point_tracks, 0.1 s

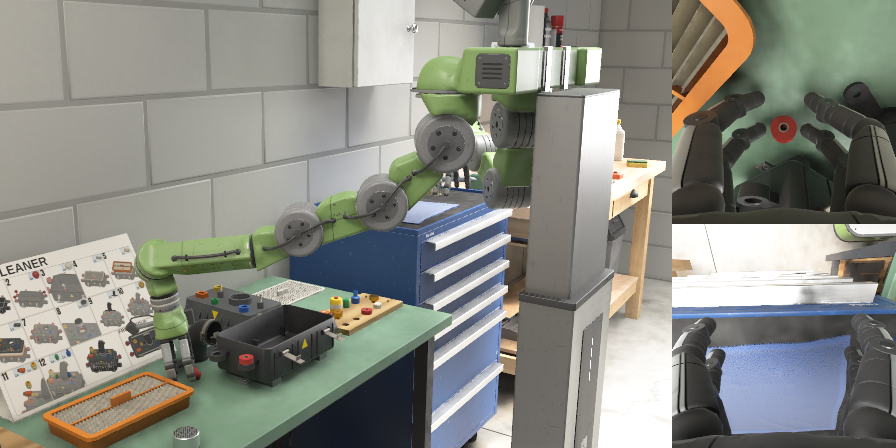R 351 -110 2327, 0 97 23, -56 18 -81, 126, tips 18 -74 147, 18 74 147, -18 74 147, -18 -74 147. L -325 316 1634, 17 95 25, -19 -22 96, 37, tips 18 26 147, 18 -27 147, -18 -27 147, -18 26 147. Base. Camera 1480, 1 -97 -23
0: (452.5, 147.2, 2.300)
1: (461.4, 183.3, 2.386)
2: (440.1, 190.3, 2.268)
3: (0.018, -0.074, 0.147)
4: (0.018, 0.074, 0.147)
5: (-0.018, 0.074, 0.147)
6: (-0.018, -0.074, 0.147)
10: (169.4, 319.8, 1.604)
11: (182.0, 366.4, 1.662)
12: (182.0, 377.3, 1.607)
13: (0.018, 0.026, 0.147)
14: (0.018, -0.027, 0.147)
15: (-0.018, -0.027, 0.147)
16: (-0.018, 0.026, 0.147)
base: (0.000, 0.000, 0.000)

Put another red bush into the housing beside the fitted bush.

0: (452.5, 147.3, 2.300)
1: (461.3, 183.3, 2.386)
2: (440.1, 190.4, 2.268)
10: (169.4, 320.0, 1.603)
11: (181.9, 366.7, 1.660)
12: (182.0, 377.2, 1.608)
13: (0.018, 0.024, 0.147)
14: (0.018, -0.024, 0.147)
15: (-0.018, -0.024, 0.147)
16: (-0.018, 0.023, 0.147)
base: (0.000, 0.000, 0.001)
